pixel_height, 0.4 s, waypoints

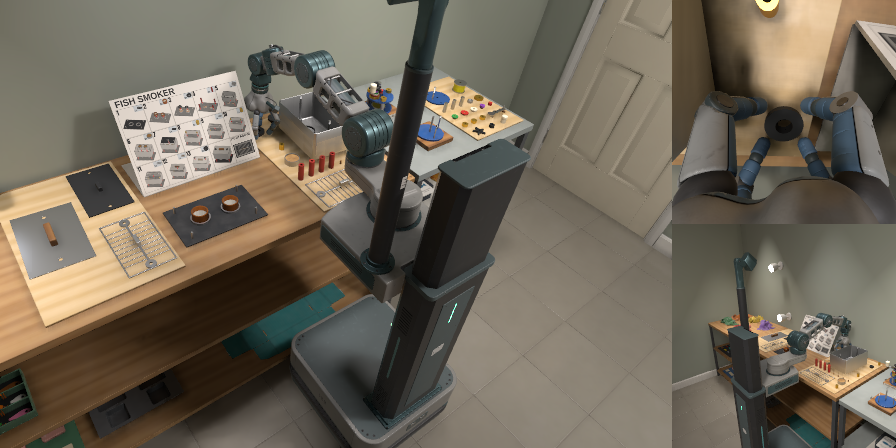R -200 1032 1592, -7 100 0, -100 -7 4, 66, tips 0 -43 157, 42 0 158, 0 42 157, -42 0 158. Base. Camera 1063, 6 68 73, 100 -9 0

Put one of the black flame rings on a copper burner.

R256128030500500500490t500506500i495500500m500496500r505500500 B500500500
